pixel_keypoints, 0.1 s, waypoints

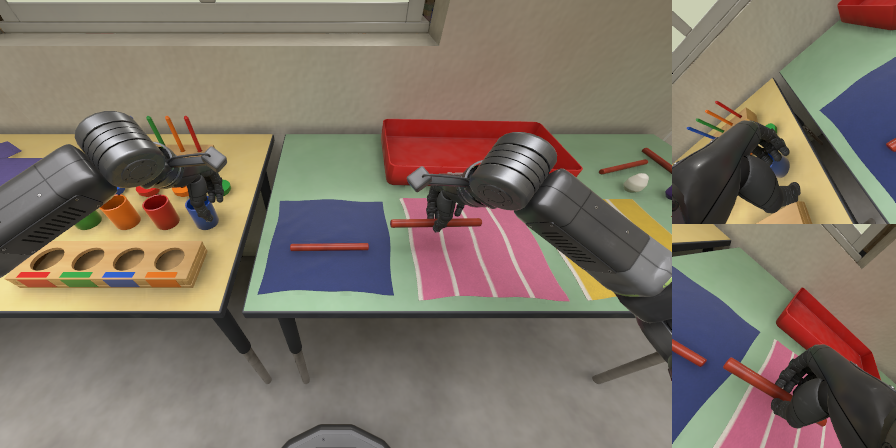R 198 -8 543, 1 68 74, 1 -74 68, 13, tips 15 31 125, 21 58 125, 4 60 125, -12 61 122, -28 57 109. L -251 -36 555, 0 68 74, 0 74 -68, 39, tips 15 -20 124, 21 -74 125, 4 -74 125, -13 -75 122, -28 -76 110. Base. Head 0 40. Camera 511, 0 -68 -74

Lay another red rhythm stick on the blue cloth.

R559417575550492571549482554t503520493i500485494m500498499r500498499l500500500 L353396499371490496381457503t500500500i500501500m500500500r500501500l500501500 B500500500 E504500
